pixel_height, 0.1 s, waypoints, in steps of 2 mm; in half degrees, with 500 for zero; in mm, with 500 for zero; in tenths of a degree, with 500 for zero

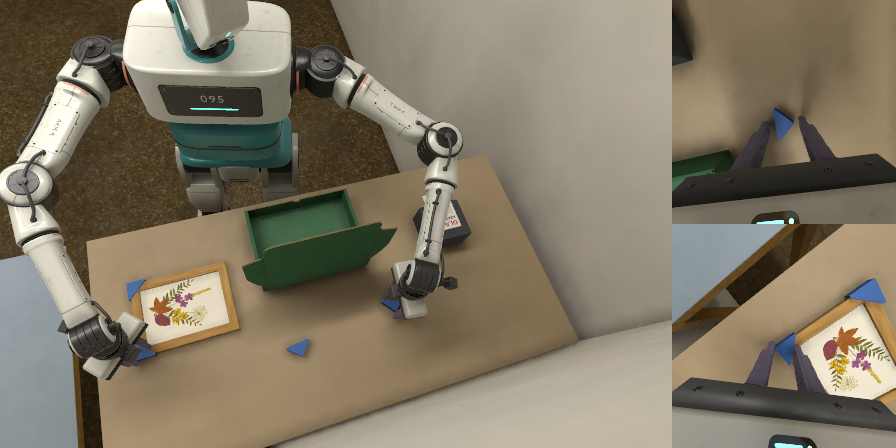R -364 1080 118, 0 100 0, 45 0 89, 33. L 265 1082 252, 0 100 0, 19 0 -98, 54. Base. Camera 1959, 9 91 40, 100 -10 0

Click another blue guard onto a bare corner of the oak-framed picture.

R141353430500500500487 L394303438500501500500 B500500500
